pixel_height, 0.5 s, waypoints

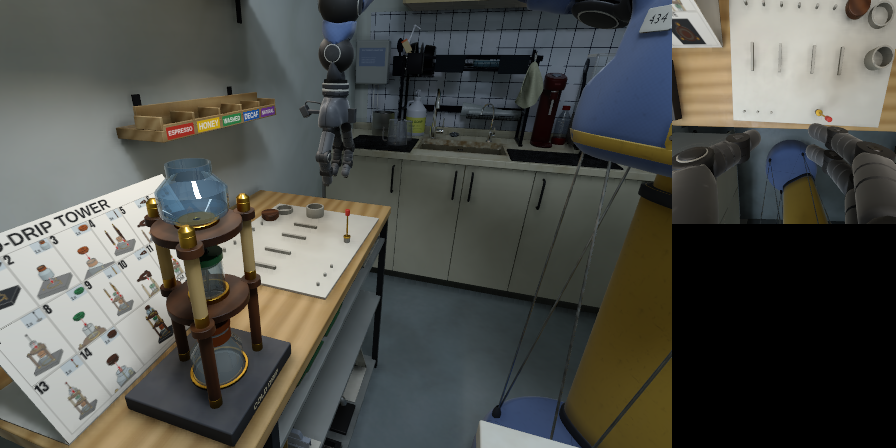R -2 242 859, -1 100 0, 36 1 93, 60, tips 0 -42 176, 15 41 178, -15 41 178. Base. Camera 492, 0 40 91, 100 -1 0

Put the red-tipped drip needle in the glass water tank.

R348181197500500500501t500500500i500500500m500500500 B500500500
